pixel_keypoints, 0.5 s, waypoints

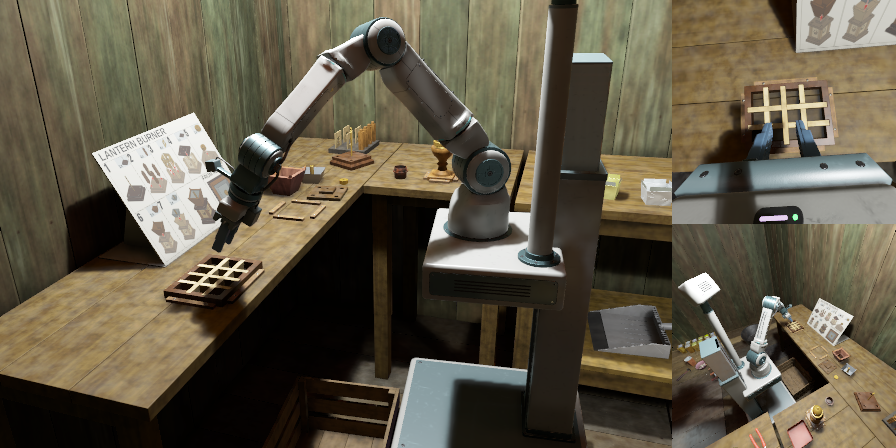R -241 38 1317, -42 77 49, 33 -37 87, 33. Base. Camera 637, -4 -92 -38

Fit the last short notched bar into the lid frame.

R414431483388506483400493484 B500500500
